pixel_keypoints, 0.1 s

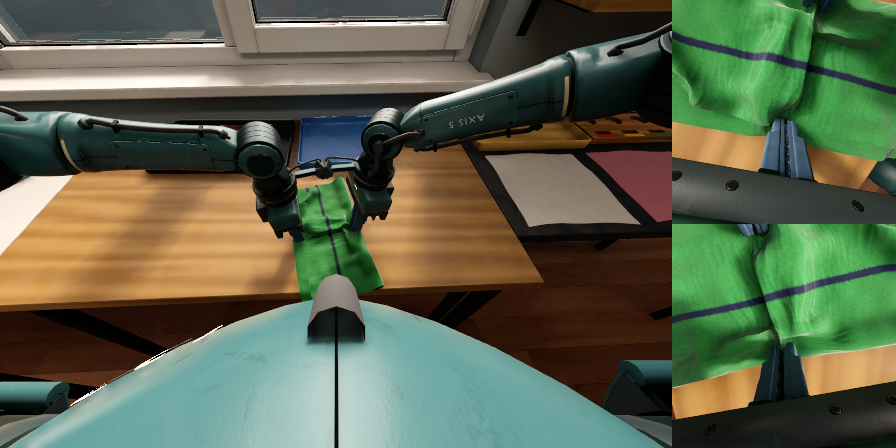R 43 0 533, -15 64 75, -23 -76 61, 3. L -78 21 516, 14 59 79, 23 76 -61, 2. Base. Head 0 52. Camera 432, 0 -62 -78

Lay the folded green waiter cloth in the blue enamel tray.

R533433503521503505519494498 L443455503461520506461511498
